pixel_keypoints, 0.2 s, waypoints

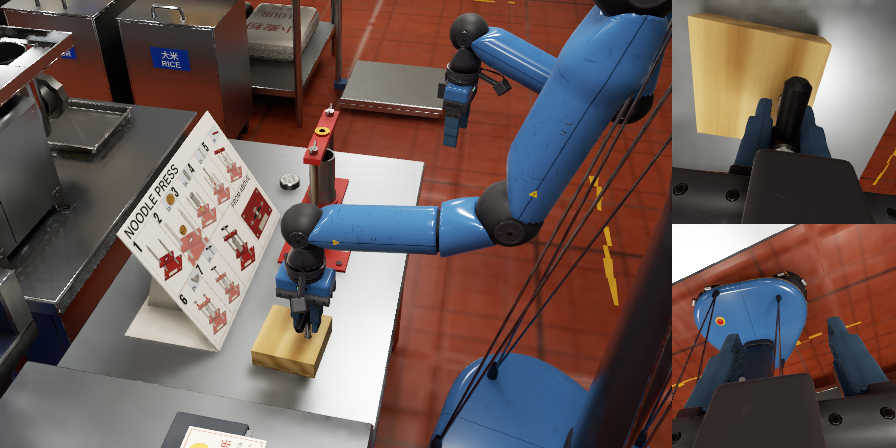R 260 -201 1439, 0 77 63, 40 -58 71, 74. L -52 176 1203, 0 77 63, 97 17 -20, 23. Base. Camera 1698, 1 -77 -63

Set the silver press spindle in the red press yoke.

R625286500 L469557487476632489465628486 B500500500
